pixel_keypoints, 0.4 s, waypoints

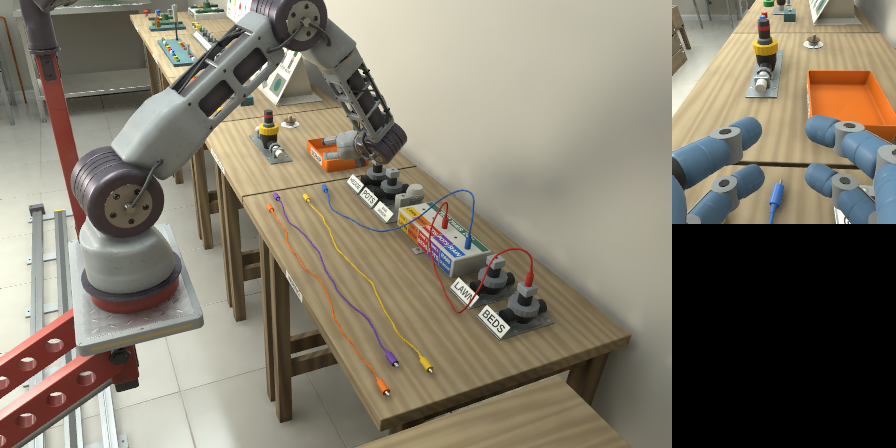R 1 -203 1525, -43 -8 90, 89 -22 40, 28, tips 18 -22 147, 18 22 147, -18 22 147, -18 -22 147. Base. Camera 1602, 2 -86 -51

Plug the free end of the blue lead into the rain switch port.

R501391529480394533493392527t500507500i500493500m500493500r500507500 B500500500
